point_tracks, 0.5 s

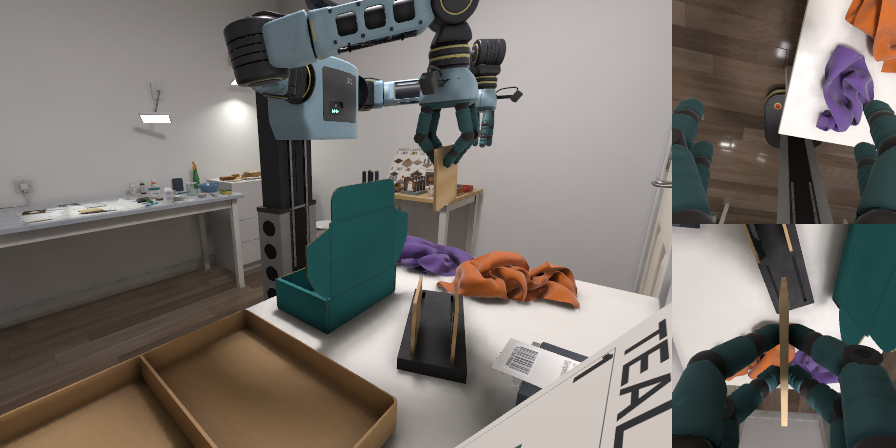R 184 -111 539, 8 95 31, -79 -13 60, 0, tips 19 -7 130, 19 8 131, -19 8 131, -19 -8 131. L 392 -225 887, 1 97 26, -52 22 -83, 112, tips 19 66 131, 19 -66 131, -19 -66 131, -19 66 131. Base. Camera 331, -1 -97 -25
0: (447.4, 78.1, 0.501)
1: (451.7, 156.3, 0.533)
2: (439.8, 156.3, 0.545)
3: (0.019, -0.007, 0.130)
4: (0.019, 0.008, 0.131)
5: (-0.019, 0.008, 0.131)
6: (-0.019, -0.008, 0.131)
10: (482.5, 94.2, 0.856)
11: (474.0, 141.3, 0.832)
12: (481.2, 140.6, 0.941)
13: (0.019, 0.066, 0.131)
14: (0.019, -0.066, 0.131)
15: (-0.019, -0.066, 0.131)
16: (-0.019, 0.066, 0.131)
base: (0.000, 0.000, 0.000)

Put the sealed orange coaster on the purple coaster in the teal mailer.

0: (370.7, 29.1, 0.495)
1: (383.6, 110.3, 0.539)
2: (378.3, 109.5, 0.557)
3: (0.019, 0.004, 0.125)
4: (0.019, -0.010, 0.120)
5: (-0.019, -0.010, 0.121)
6: (-0.019, 0.011, 0.121)
10: (482.4, 94.1, 0.856)
11: (473.8, 141.3, 0.832)
12: (481.1, 140.5, 0.941)
